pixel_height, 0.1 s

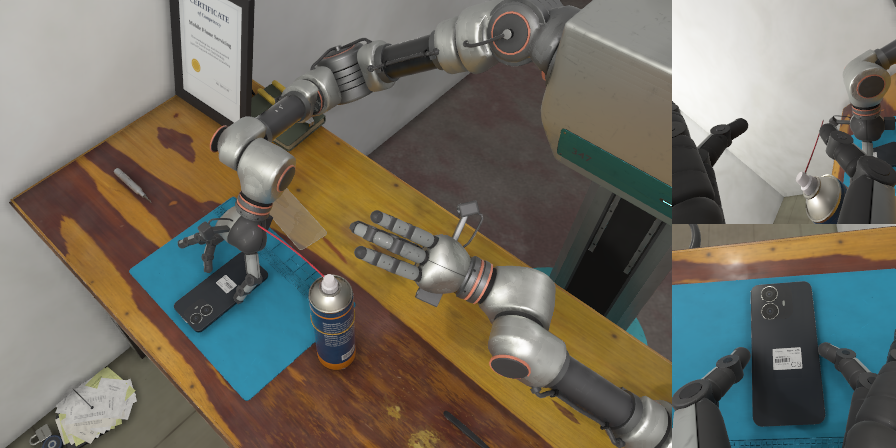R -242 942 579, -42 81 -41, -70 0 71, 71, tips 0 -45 145, 23 103 129, 0 44 147, -23 103 129. L 7 671 485, -90 -25 35, 1 80 60, 75, tips 0 47 145, 23 -101 130, 0 -45 146, -23 -101 130. Camera 975, -3 80 59, 100 4 0

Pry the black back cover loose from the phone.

R224280027500500500499t500500500i500501500m500500500r500501500 L362229305500500500501t500500500i500499499m500500500r500499499
